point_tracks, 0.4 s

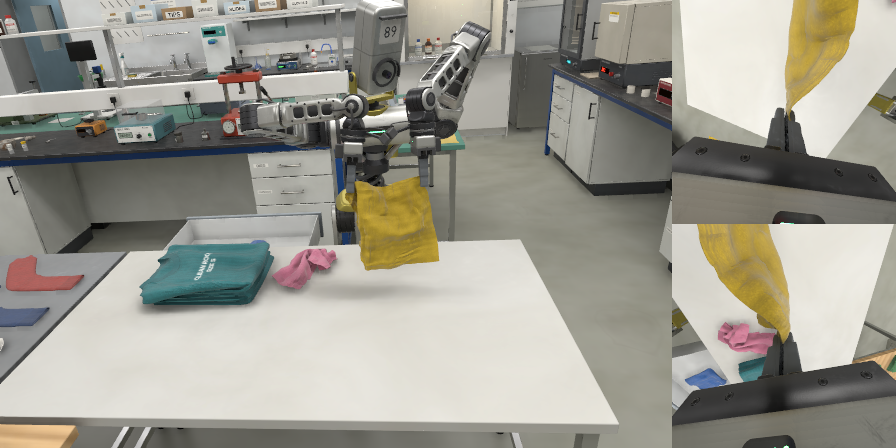R 38 -95 1280, -5 97 23, -1 23 -97, 2. L 230 -110 1274, 8 97 22, 1 -22 97, 2. Base. Camera 1571, -8 -90 -42
0: (352.1, 140.9, 1.253)
1: (349.2, 186.4, 1.291)
2: (349.4, 187.7, 1.269)
10: (421.0, 134.5, 1.247)
11: (422.2, 180.3, 1.285)
12: (423.6, 181.5, 1.263)
base: (0.000, 0.000, 0.000)

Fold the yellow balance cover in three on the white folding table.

0: (351.5, 140.9, 1.254)
1: (348.7, 186.3, 1.293)
2: (348.8, 187.7, 1.268)
10: (420.6, 134.5, 1.247)
11: (421.9, 180.4, 1.283)
12: (423.1, 181.5, 1.264)
base: (-0.047, 0.005, -0.214)
